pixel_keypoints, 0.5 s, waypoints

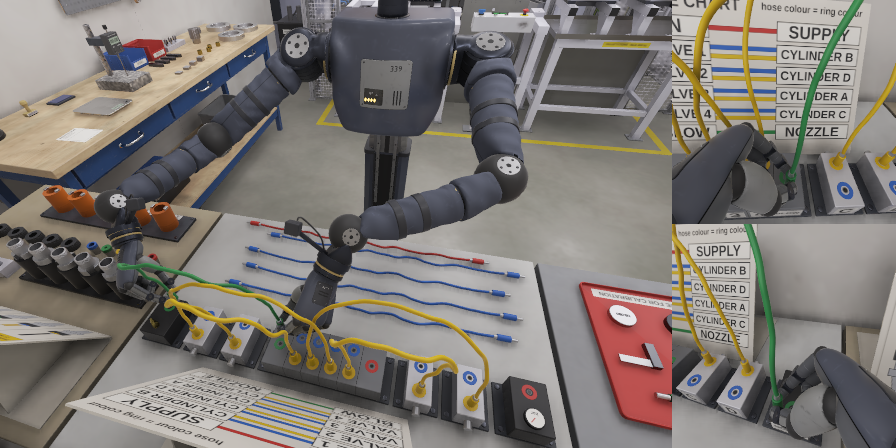R -365 153 701, 65 62 44, -25 72 -64, 2, tips 15 34 125, 16 57 125, 7 45 63, -11 43 56, -22 42 51. L -104 195 631, -59 54 60, 0 -74 67, 2, tips 14 -35 124, 16 -57 125, 6 -45 63, -10 -43 56, -22 -42 51. Base. Camera 674, -4 -72 -70

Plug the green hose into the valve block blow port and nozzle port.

R273563492329603493325612499t501512496i502489496m500500500r500500500l501499501 L476605517443652486445663493t502488496i501513495m500501501r500500500l500500500 B500500500
